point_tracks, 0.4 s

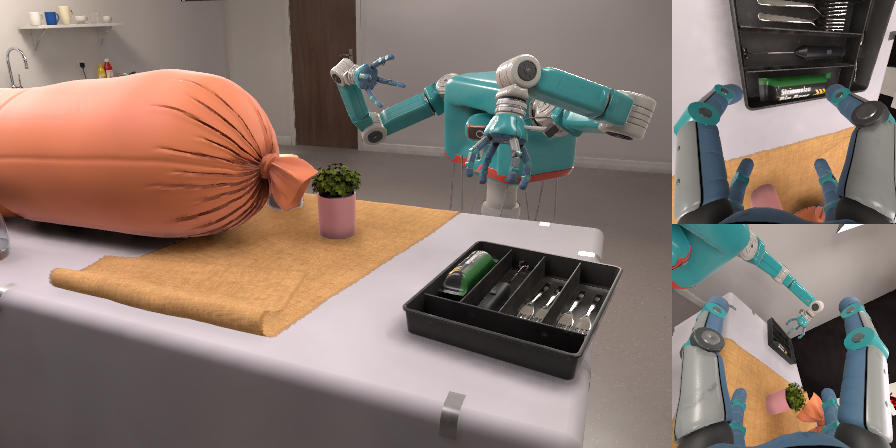R 151 -436 1743, 59 33 -74, -78 -1 -62, 126, tips 0 -73 123, 72 0 123, 0 72 123, -72 0 123. L 326 -93 1155, -20 98 1, 21 5 -98, 104, tips 0 59 123, 59 0 123, 0 -59 123, -59 0 123. Camera 516, -3 -94 -34
0: (360.3, 75.0, 1.832)
1: (401.5, 84.3, 1.789)
2: (366.7, 76.1, 1.698)
3: (0.000, -0.073, 0.123)
4: (0.072, 0.000, 0.123)
5: (0.000, 0.072, 0.123)
6: (-0.072, 0.000, 0.123)
10: (507.7, 118.6, 1.154)
11: (511.7, 175.9, 1.094)
12: (481.7, 177.7, 1.216)
13: (0.000, 0.059, 0.123)
14: (0.059, 0.000, 0.123)
15: (0.000, -0.059, 0.123)
16: (-0.059, 0.000, 0.123)

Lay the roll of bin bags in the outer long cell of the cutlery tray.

done
